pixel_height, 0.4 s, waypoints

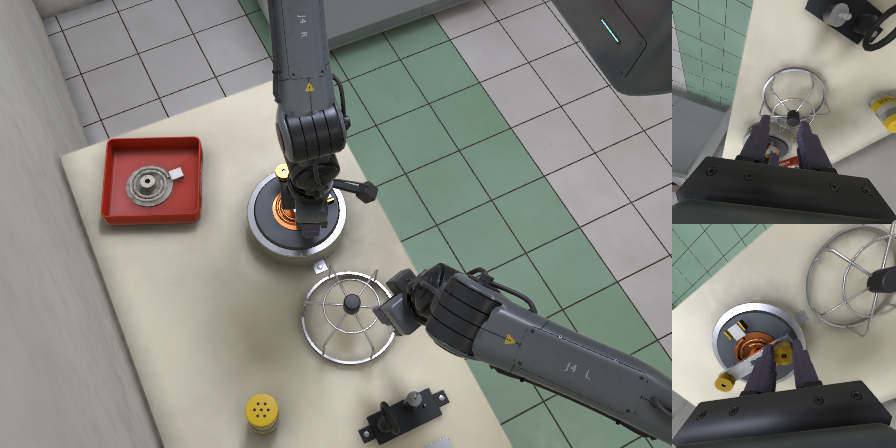R -1 1106 512, 0 100 0, 5 0 -100, 25. L 128 1051 348, -22 94 26, -76 0 -65, 39. Base. Camera 1219, 3 91 42, 100 -4 0

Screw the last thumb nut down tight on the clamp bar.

R309222103500500500475 L393304168 B500500500
